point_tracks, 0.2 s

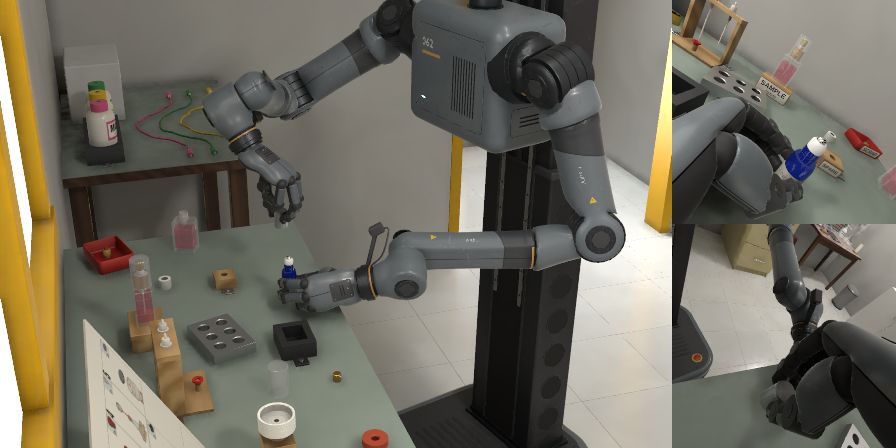R -104 -23 1774, 1 89 45, 85 23 -47, 16, tips 17 29 123, 25 62 124, 6 61 125, -13 41 57. L -82 110 1741, -67 2 74, 71 -30 64, 19, tips 16 -25 123, 25 -62 125, 6 -61 124, -14 -43 56. Base. Camera 884, -1 -90 -43
0: (277.6, 152.0, 1.721)
1: (272.0, 208.9, 1.783)
2: (287.6, 213.1, 1.766)
3: (0.017, 0.029, 0.123)
4: (0.025, 0.062, 0.124)
5: (0.006, 0.061, 0.125)
6: (-0.013, 0.041, 0.057)
10: (333.6, 284.5, 1.651)
11: (298.2, 278.8, 1.753)
12: (282.6, 286.2, 1.728)
13: (0.016, -0.025, 0.123)
14: (0.025, -0.062, 0.125)
15: (0.006, -0.061, 0.124)
16: (-0.014, -0.043, 0.056)
base: (0.000, 0.000, 0.000)

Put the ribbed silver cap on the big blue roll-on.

0: (279.5, 156.5, 1.698)
1: (276.6, 215.7, 1.753)
2: (287.4, 216.6, 1.750)
3: (0.019, 0.049, 0.116)
4: (0.024, 0.053, 0.121)
5: (0.006, 0.050, 0.120)
6: (-0.013, 0.041, 0.058)
10: (333.5, 285.6, 1.652)
11: (295.2, 281.4, 1.749)
12: (285.6, 285.8, 1.733)
13: (0.022, -0.070, 0.101)
14: (0.022, -0.033, 0.111)
15: (0.006, -0.041, 0.115)
16: (-0.013, -0.043, 0.056)
